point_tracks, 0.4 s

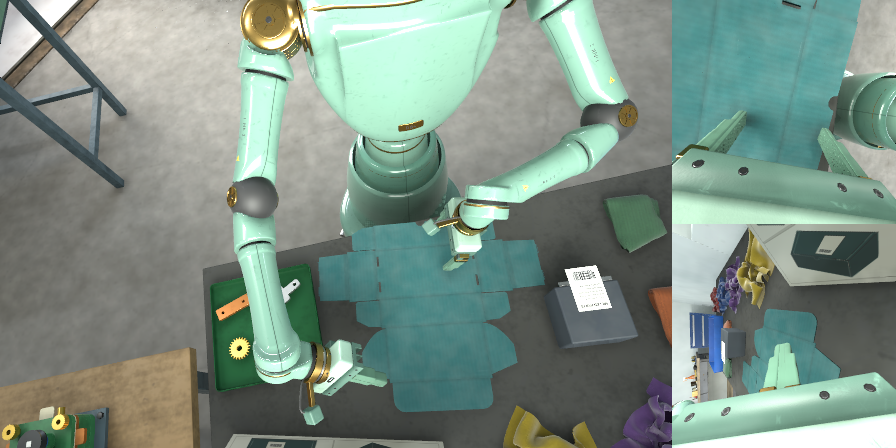R 81 290 794, 86 34 39, -51 65 56, 0. L 246 43 955, -12 40 91, -4 -92 40, 100. Base. Camera 941, -14 -40 -91
0: (322.3, 364.4, 0.748)
1: (381.2, 375.5, 0.789)
2: (375.1, 380.3, 0.800)
10: (466.0, 220.6, 0.846)
11: (440.9, 217.8, 0.979)
12: (448.4, 267.8, 0.932)
base: (0.000, 0.000, 0.000)

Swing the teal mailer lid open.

0: (322.2, 364.2, 0.748)
1: (381.0, 375.7, 0.788)
2: (374.8, 380.5, 0.799)
10: (465.2, 223.0, 0.858)
11: (440.4, 220.2, 0.991)
12: (447.9, 269.6, 0.943)
